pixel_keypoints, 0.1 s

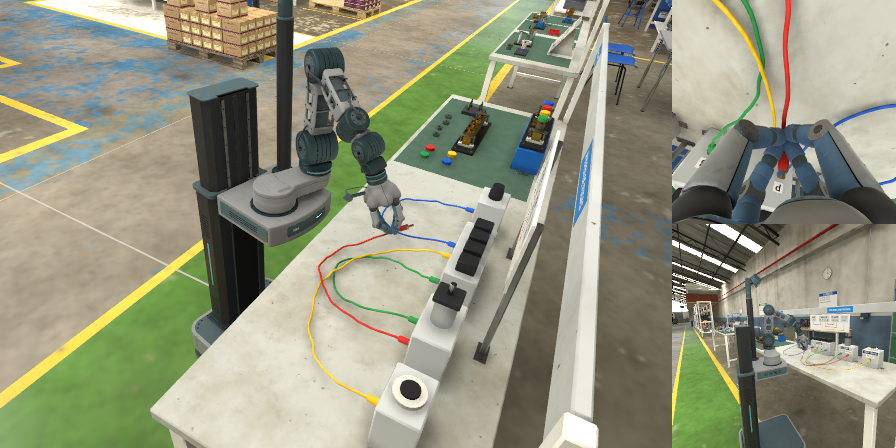R 165 13 1292, 30 85 44, 70 -51 50, 1, tips 0 -8 154, 13 0 158, 0 12 157, -11 0 158. Base. Camera 866, 8 -80 -60

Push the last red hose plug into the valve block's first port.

R555464479557518487561515482t500533471i447500440m500448443r553500440 B500500500
